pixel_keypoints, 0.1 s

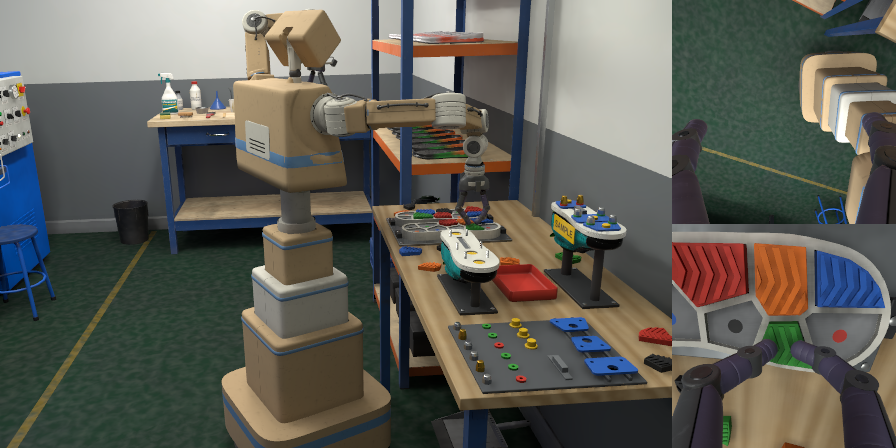R 423 -10 1980, 3 95 30, 99 -6 12, 10, tips 0 -14 145, 0 13 146. L -72 -489 2457, 2 95 30, 49 25 -84, 126, tips 0 75 146, 0 -74 147. Base. Camera 649, -2 -95 -30

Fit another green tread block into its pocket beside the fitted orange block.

R636442502628499502640498502t500500501i500498500 L479261500489312500472307500 B500500500
